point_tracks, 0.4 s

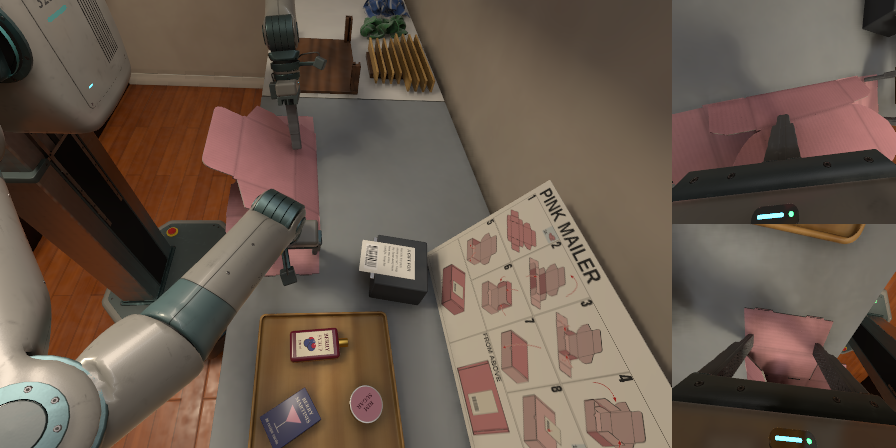R -111 59 740, -8 27 96, -100 2 -9, 111. L -106 -216 870, 7 82 56, 5 56 -83, 0. Base. Camera 660, 6 -58 -81
0: (283.2, 236.9, 0.625)
1: (315.3, 247.8, 0.746)
2: (257.9, 249.4, 0.734)
10: (289.1, 96.8, 0.803)
11: (295.4, 144.5, 0.862)
12: (295.8, 141.9, 0.878)
base: (0.000, 0.000, 0.000)

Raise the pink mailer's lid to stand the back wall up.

0: (283.0, 241.1, 0.638)
1: (315.1, 251.7, 0.758)
2: (258.7, 252.3, 0.748)
10: (284.3, 105.1, 0.817)
11: (291.3, 151.3, 0.877)
12: (291.8, 148.5, 0.894)
